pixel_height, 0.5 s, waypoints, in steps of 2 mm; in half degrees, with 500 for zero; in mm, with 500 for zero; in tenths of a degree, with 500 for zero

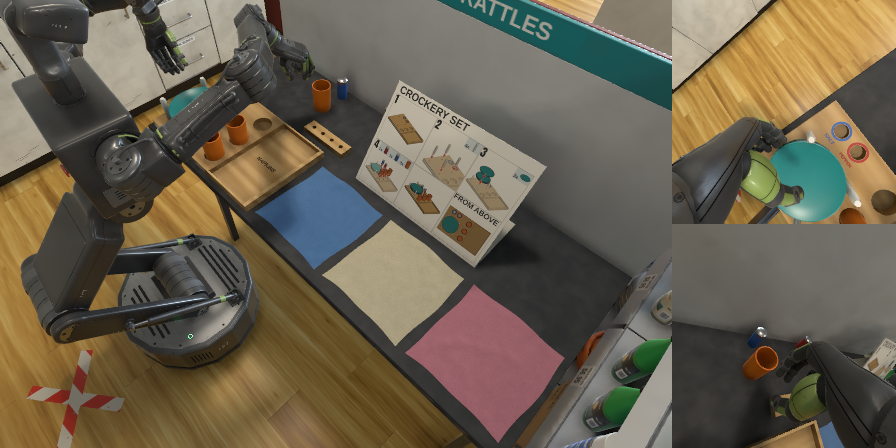R -117 799 1103, 5 100 0, 98 -5 18, 25, tips 15 27 124, 24 67 125, 6 67 126, -10 40 66, -21 39 60. L -472 785 1135, 50 76 -41, 50 -64 -58, 67, tips 15 -6 125, 21 -88 125, 4 -88 125, -12 -88 122, -27 -90 109. Base. Camera 1753, 0 82 57, 100 0 0

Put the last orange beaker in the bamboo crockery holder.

R311079457501497500499t500500500i500500500m500500500r500500499l500500500 L181064484t500501500i500500500r500500500l499500500 B500500500
